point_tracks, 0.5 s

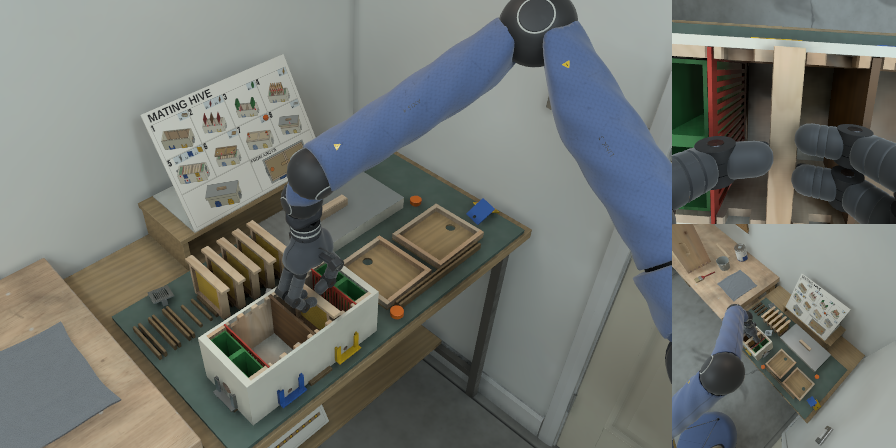R -46 151 1388, 6 76 65, -73 48 -49, 13, tips 0 -19 158, 15 16 160, -15 16 160. Base. Camera 1189, -1 -75 -66
0: (307.9, 253.8, 1.309)
1: (318.6, 291.4, 1.396)
2: (306.9, 299.7, 1.380)
3: (0.000, -0.019, 0.158)
4: (0.015, 0.016, 0.160)
5: (-0.015, 0.016, 0.160)
base: (0.000, 0.000, 0.000)

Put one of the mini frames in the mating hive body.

0: (306.5, 254.5, 1.315)
1: (314.8, 293.2, 1.399)
2: (307.6, 298.3, 1.389)
3: (0.000, -0.015, 0.156)
4: (0.015, 0.013, 0.158)
5: (-0.015, 0.013, 0.158)
